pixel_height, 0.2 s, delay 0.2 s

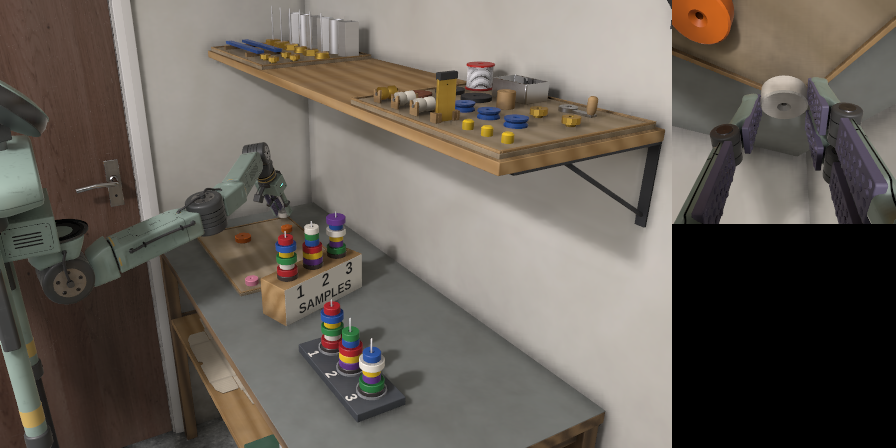R -189 765 1926, 24 88 40, -86 1 51, 34. Base. Camera 822, -1 39 92, 100 2 0

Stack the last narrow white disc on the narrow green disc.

R274208099500509500466 B500500500
